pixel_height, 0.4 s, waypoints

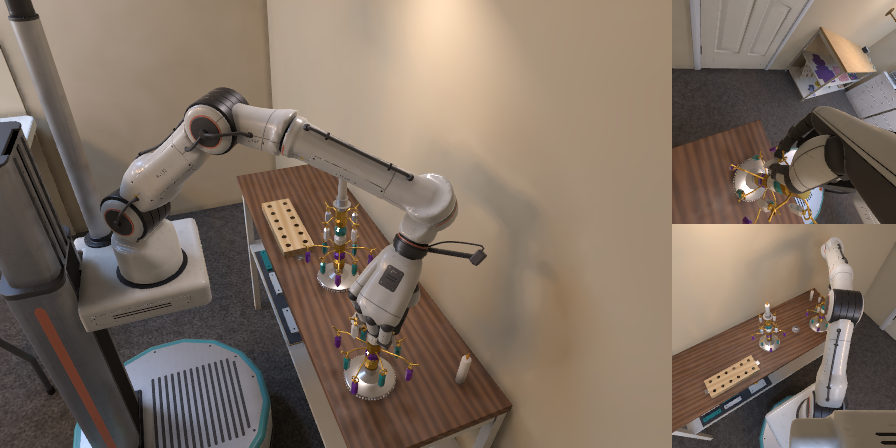R 129 724 598, 4 97 23, -60 21 -78, 0, tips 29 51 177, 31 83 178, 7 57 91, -14 54 84, -30 53 77. Base. Camera 945, 2 60 80, 100 -3 0

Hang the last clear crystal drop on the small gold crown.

R387331221500500500514t508484500i499509500m500500500r500500499l501500500 B500500500
